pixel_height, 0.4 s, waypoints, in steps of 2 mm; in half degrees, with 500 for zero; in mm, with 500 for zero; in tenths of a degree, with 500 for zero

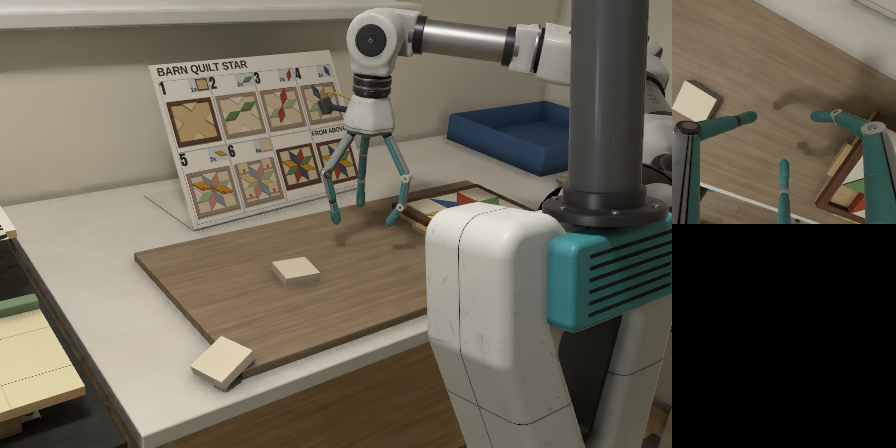R 78 458 1059, 2 100 1, 85 -2 52, 86, tips 0 -50 199, 43 25 199, -43 25 199. Base. Camera 1316, 3 41 91, 100 -7 0

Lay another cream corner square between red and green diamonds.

R299246421499507502501i500500500m500500500 B500500500
